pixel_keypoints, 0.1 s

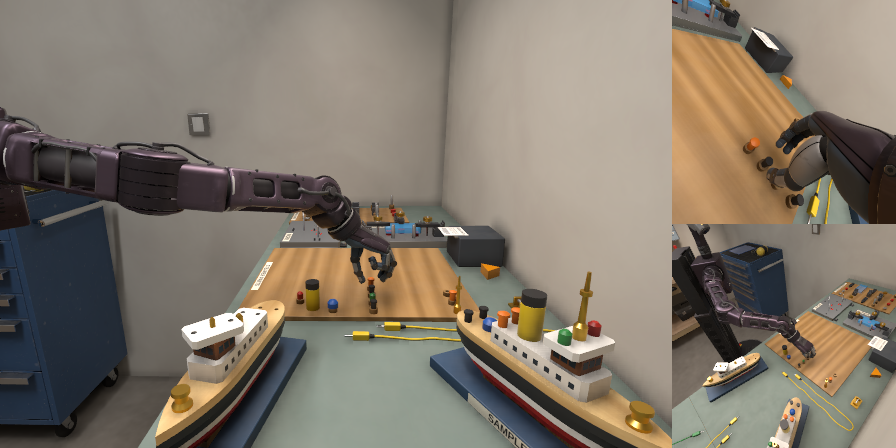R 71 103 777, 6 95 31, 97 -12 20, 27, tips 12 19 104, 20 59 105, 5 59 106, -9 34 55, -18 33 50. Base. Camera 357, -1 -97 -26

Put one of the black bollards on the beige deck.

R533502508526590507544585505t500504500i500497500m500497500r500501499l500501500 B500500500
